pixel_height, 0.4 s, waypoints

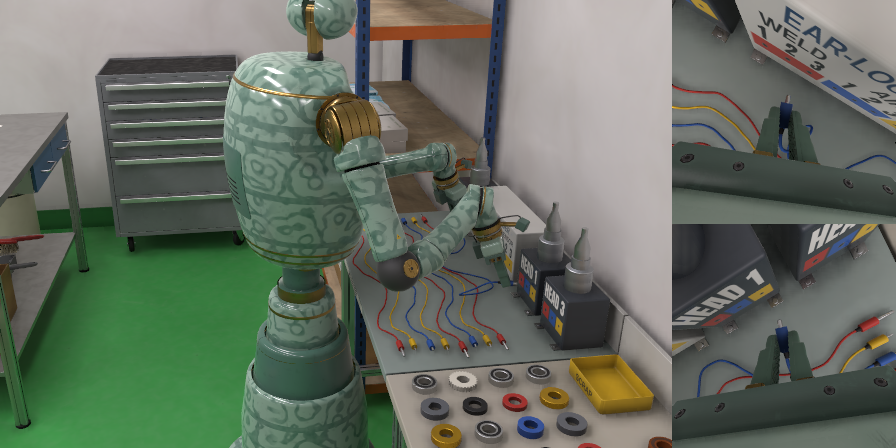R 402 818 1572, 36 93 -8, -16 -2 -99, 12. L 349 814 1954, 33 93 16, 43 1 -90, 12. Base. Camera 908, 0 39 92, 100 0 0

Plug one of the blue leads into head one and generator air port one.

R507276084501470500488 L467223088499531500488
